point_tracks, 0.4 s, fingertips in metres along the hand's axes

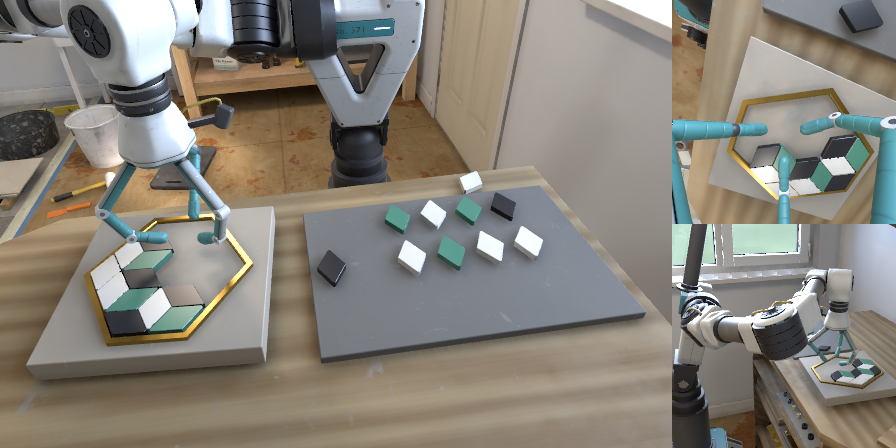R -197 28 634, 5 78 63, -8 63 -77, 48, tips 0 -31 168, 26 15 168, -27 15 169. Base. Camera 458, -5 -77 -63
0: (165.8, 169.0, 0.559)
1: (198.0, 227.6, 0.660)
2: (182.1, 260.9, 0.608)
3 thumb: (0.000, -0.031, 0.168)
4 index: (0.026, 0.015, 0.168)
5 middle: (-0.027, 0.015, 0.169)
base: (0.000, 0.000, 0.000)

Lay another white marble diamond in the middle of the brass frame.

0: (257.4, 169.3, 0.549)
1: (281.8, 229.2, 0.649)
2: (258.8, 261.8, 0.600)
5 middle: (-0.026, 0.015, 0.168)
